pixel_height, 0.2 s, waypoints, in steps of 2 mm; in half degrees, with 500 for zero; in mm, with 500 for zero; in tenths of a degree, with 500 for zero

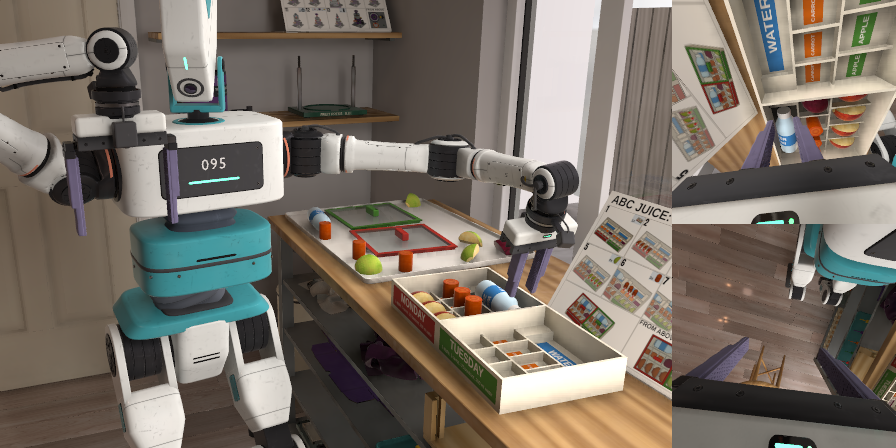R -324 296 988, 0 100 0, 88 0 48, 128. L 369 500 1216, -5 93 37, -95 7 -30, 35. Base. Camera 1394, 0 29 96, 100 0 0

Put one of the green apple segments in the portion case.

R127220549 L520285448500500500500 B500500500
